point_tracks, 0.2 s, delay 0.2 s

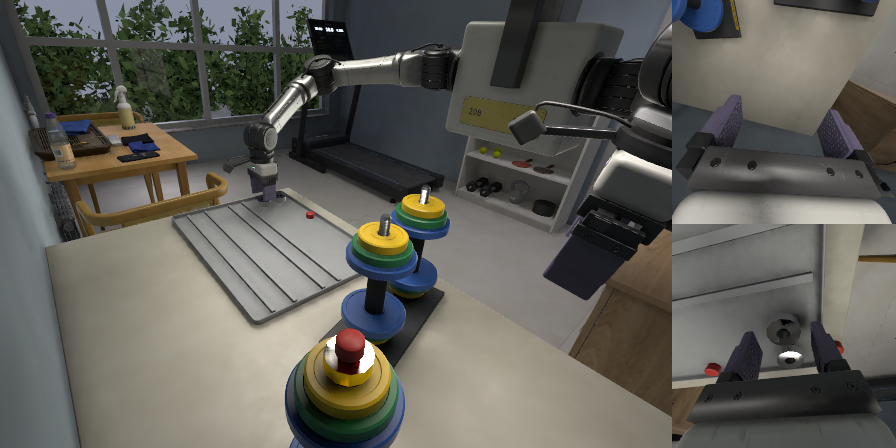R -227 -98 1059, -5 88 48, -63 -40 66, 61. L 241 29 332, -18 80 57, 66 -33 67, 94. Base. Camera 479, 6 -88 -48
0: (260.5, 154.0, 1.002)
1: (269.0, 196.0, 1.032)
2: (256.2, 187.2, 1.086)
10: (673.5, 136.5, 0.263)
11: (590.3, 232.3, 0.370)
12: (570.1, 278.4, 0.293)
base: (0.000, 0.000, 0.000)

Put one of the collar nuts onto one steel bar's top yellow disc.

0: (260.6, 155.4, 1.004)
1: (269.0, 197.2, 1.034)
2: (256.2, 188.3, 1.088)
10: (673.4, 136.7, 0.264)
11: (590.3, 232.3, 0.371)
12: (570.2, 278.3, 0.294)
